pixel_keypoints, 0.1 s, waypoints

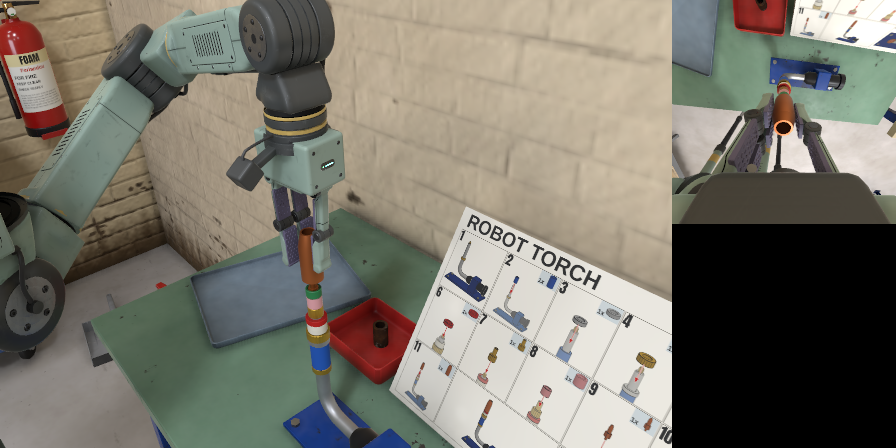R -30 30 666, 7 86 51, 70 33 -63, 25. Base. Camera 673, -7 -86 -51

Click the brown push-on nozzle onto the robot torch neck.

R450405534460544511479555518 B500500500
